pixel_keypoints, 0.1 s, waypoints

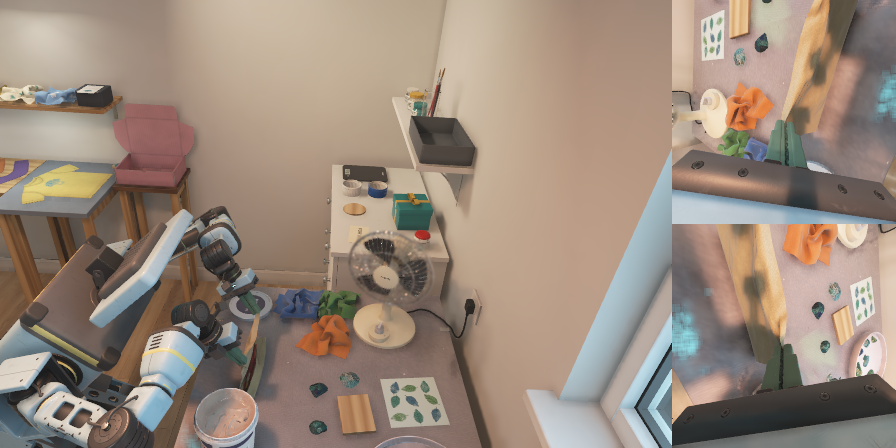R -256 366 1289, 48 68 55, 87 -40 -27, 2. L -244 257 1441, 48 82 31, -87 40 29, 2. Base. Camera 1129, 6 -85 -52

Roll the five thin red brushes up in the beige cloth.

R389665501410706503419701502 L408579500425629501433624500 B500500500
